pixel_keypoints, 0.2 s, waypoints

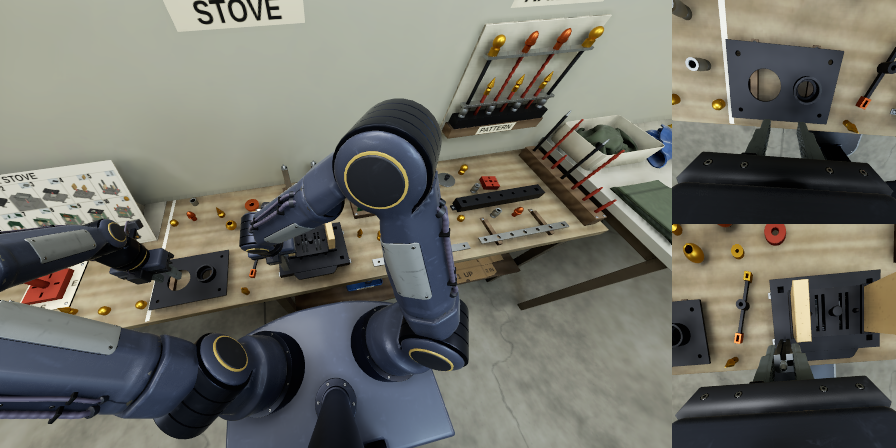R -166 86 659, -5 31 95, 98 -17 11, 22. L -474 149 633, 1 53 85, 98 -17 10, 38. Base. Camera 756, 0 -53 -85

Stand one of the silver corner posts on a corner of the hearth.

R434529502433545500453539503 L301551502343574500322580500 B500500500
